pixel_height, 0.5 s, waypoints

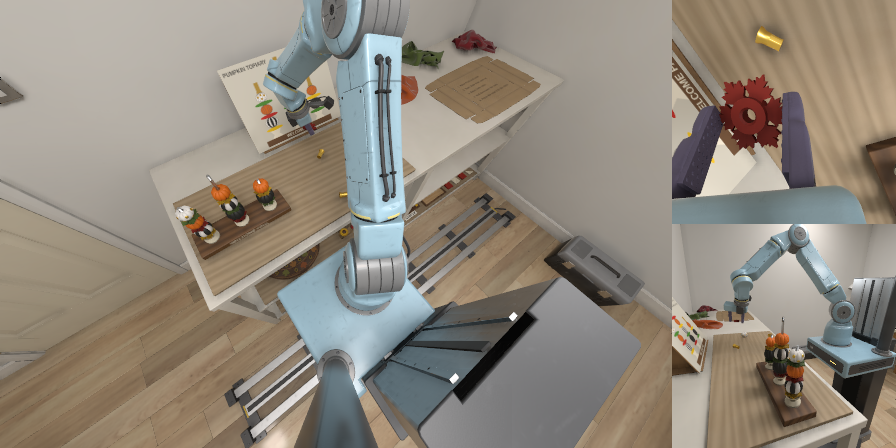R -85 522 626, 27 95 19, 31 10 -95, 47. Camera 702, 0 89 46, 100 0 0

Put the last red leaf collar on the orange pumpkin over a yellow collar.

R257143240495539484492
